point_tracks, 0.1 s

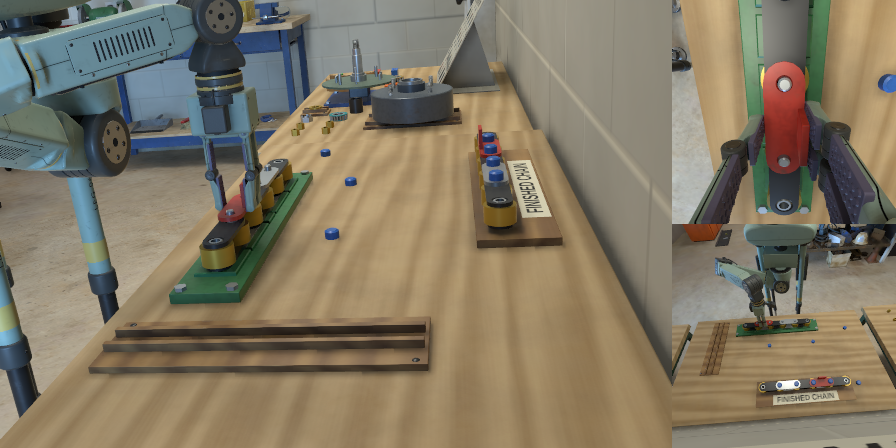R -141 -40 1054, 9 94 33, 99 -4 -16, 35. Base. Camera 380, -9 -94 -33
0: (222.8, 110.6, 1.014)
1: (216.6, 195.4, 1.059)
2: (253.8, 193.6, 1.050)
base: (0.000, 0.000, 0.000)

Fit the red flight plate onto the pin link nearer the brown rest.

0: (223.2, 113.2, 1.015)
1: (220.9, 197.5, 1.059)
2: (250.0, 196.1, 1.052)
